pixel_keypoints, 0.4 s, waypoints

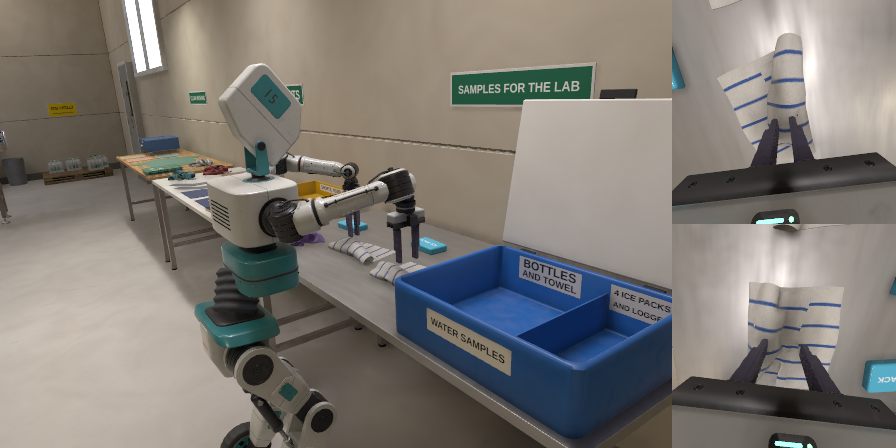R 248 115 1690, 7 96 28, 87 -20 46, 59. L 74 37 1996, 7 96 28, -86 20 -46, 20. Base. Camera 687, -7 -96 -28

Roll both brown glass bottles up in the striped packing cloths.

R563508490552563486576552494 L512475495509518495518515495
